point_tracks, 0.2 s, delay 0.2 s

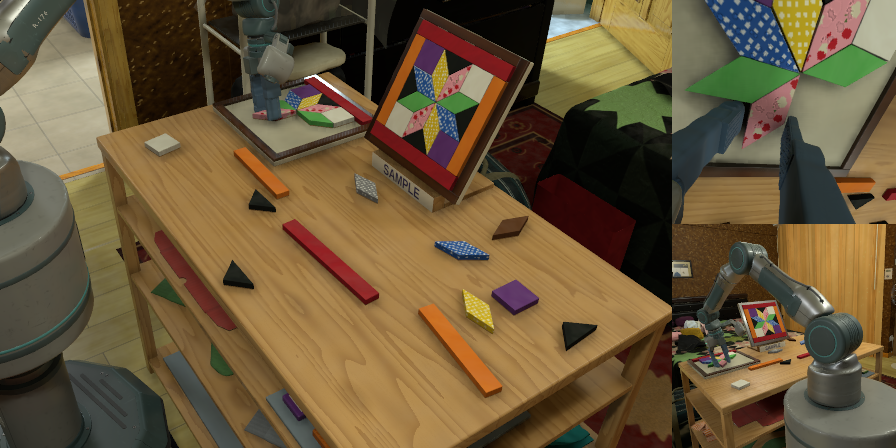R -142 -248 1642, 11 91 41, 53 30 -79, 45. Base. Camera 840, 2 -79 -61
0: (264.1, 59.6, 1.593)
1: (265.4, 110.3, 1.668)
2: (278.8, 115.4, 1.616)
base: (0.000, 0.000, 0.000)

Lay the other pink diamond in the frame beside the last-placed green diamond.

0: (263.8, 58.7, 1.593)
1: (265.5, 109.6, 1.666)
2: (278.4, 114.4, 1.617)
